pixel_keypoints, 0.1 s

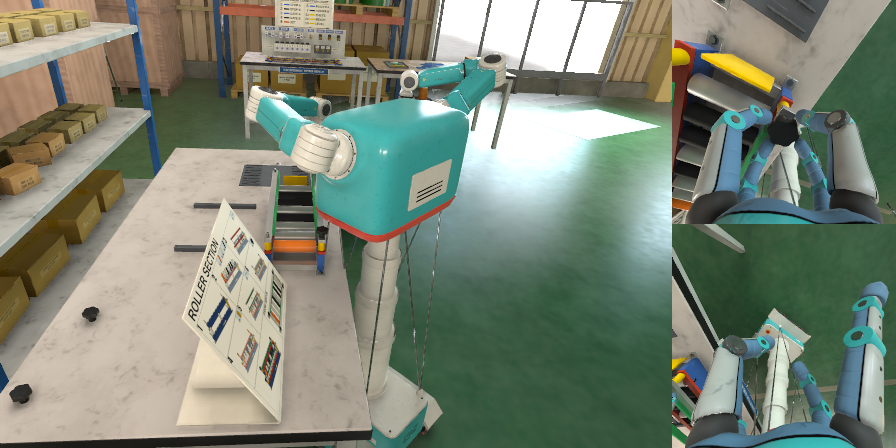R 256 -346 1689, -7 87 49, 63 42 -65, 32, tips 0 -23 123, 92 0 112, 0 23 123, -94 0 111. L -73 -217 1586, -6 87 50, 20 -48 86, 39, tips 0 26 123, 26 0 123, 0 -26 123, -26 0 123. Base. Camera 1586, 6 -87 -49

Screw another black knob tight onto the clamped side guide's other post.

R568323500558364502569372498t500500500i504500496m500501500r497500497 L481365500478408497482415504t500500500i500500500m500501500r500500500 B500500500
